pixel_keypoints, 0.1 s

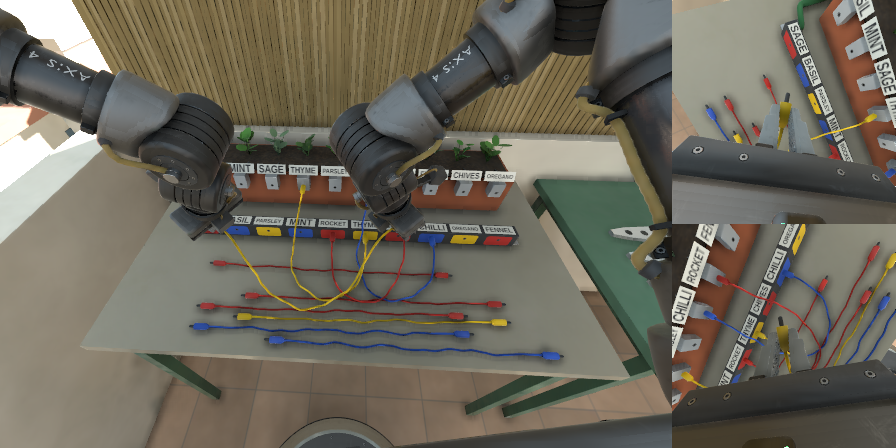R 132 0 581, 32 30 90, 58 69 -43, 14. L -248 -2 571, -29 27 92, 64 -66 39, 13. Base. Camera 649, 0 -67 -75

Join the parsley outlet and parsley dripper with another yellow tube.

R536444491537470495545480509 L377474555394493546386501559 B500500500
